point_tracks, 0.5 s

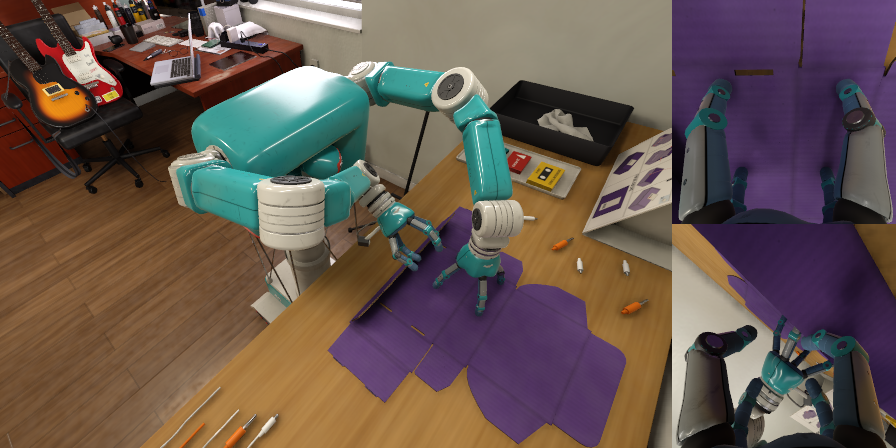R 194 63 709, 67 74 -5, 67 -57 47, 76, tips 0 -45 123, 33 0 122, 0 45 123, -45 0 123. L 305 135 750, 6 68 73, 100 -6 -2, 126, tips 0 73 123, 73 0 123, 0 -73 123, -73 0 122. Base. Camera 672, -6 -68 -73
0: (386.9, 210.9, 0.715)
1: (411.6, 265.7, 0.686)
2: (435.7, 238.7, 0.732)
3: (0.000, -0.045, 0.123)
4: (0.033, 0.000, 0.122)
5: (0.000, 0.045, 0.123)
6: (-0.045, 0.000, 0.123)
10: (481.5, 249.5, 0.662)
11: (499.5, 279.8, 0.749)
12: (435.6, 283.7, 0.752)
13: (0.000, 0.073, 0.123)
14: (0.073, 0.000, 0.123)
15: (0.000, -0.073, 0.123)
16: (-0.073, 0.000, 0.122)
base: (0.000, 0.000, 0.000)

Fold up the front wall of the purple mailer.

0: (373.8, 207.1, 0.677)
1: (394.8, 266.5, 0.663)
2: (420.7, 238.6, 0.708)
3: (0.000, -0.044, 0.123)
4: (0.047, 0.000, 0.124)
5: (0.000, 0.044, 0.123)
6: (-0.044, 0.000, 0.123)
10: (478.2, 255.4, 0.682)
11: (492.9, 284.9, 0.769)
12: (434.8, 287.4, 0.771)
13: (0.000, 0.059, 0.127)
14: (0.055, 0.000, 0.128)
15: (0.000, -0.063, 0.126)
16: (-0.067, 0.000, 0.125)
